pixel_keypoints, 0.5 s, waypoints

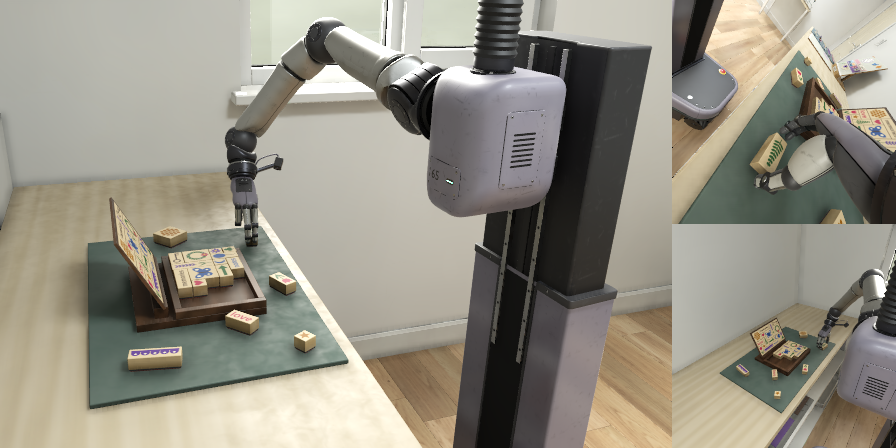R -186 15 1417, -3 93 37, 17 37 -91, 63, tips 13 2 104, 20 77 105, 5 77 105, -8 34 55. Base. Camera 580, 3 -93 -37

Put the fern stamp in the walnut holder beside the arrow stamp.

R413431501413502495415518507t500510500i500488500m500491500r500500500 B500500500
